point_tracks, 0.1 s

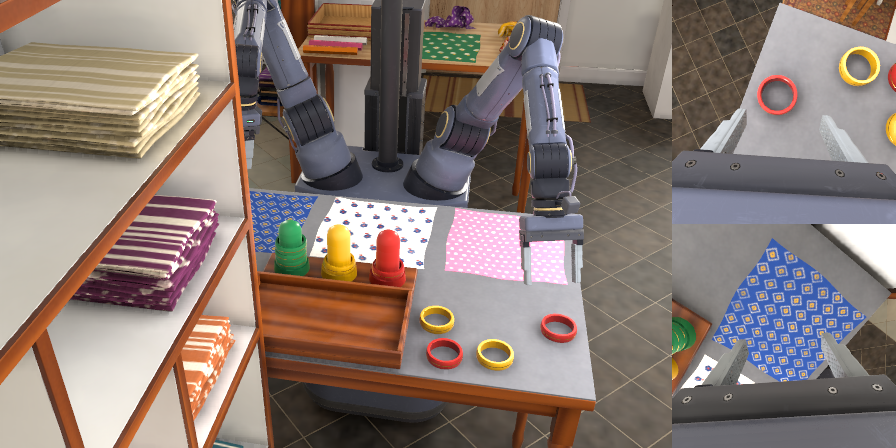R -224 -158 1628, -11 87 49, -47 -48 74, 84. L 418 103 1367, 4 100 6, -100 4 -4, 84. Base. Camera 940, -2 -84 -55
0: (240.4, 105.1, 1.569)
1: (246.6, 163.8, 1.590)
2: (229.8, 145.5, 1.666)
10: (549.6, 214.6, 1.359)
11: (524.4, 277.7, 1.365)
12: (577.4, 275.2, 1.369)
base: (0.000, 0.000, 0.000)

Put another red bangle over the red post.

0: (240.3, 105.1, 1.569)
1: (246.5, 163.7, 1.590)
2: (229.8, 145.4, 1.667)
10: (556.4, 219.0, 1.358)
11: (531.1, 282.2, 1.363)
12: (584.2, 279.7, 1.367)
